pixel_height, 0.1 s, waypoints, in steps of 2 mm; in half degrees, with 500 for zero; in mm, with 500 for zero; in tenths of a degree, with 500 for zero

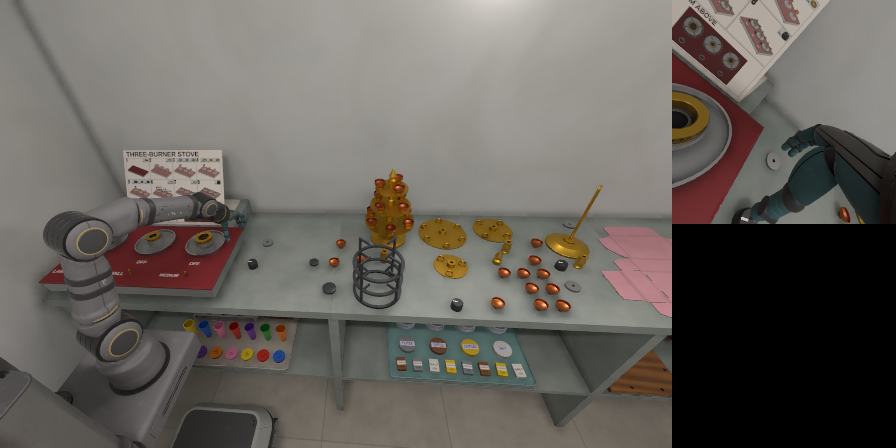R -394 667 834, 0 100 0, 27 0 96, 72, tips 13 -3 104, 18 81 105, 3 82 105. Base. Camera 1678, -3 61 79, 100 4 0

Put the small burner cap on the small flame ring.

R264233502499524500501t500499500i500500500 B500500500
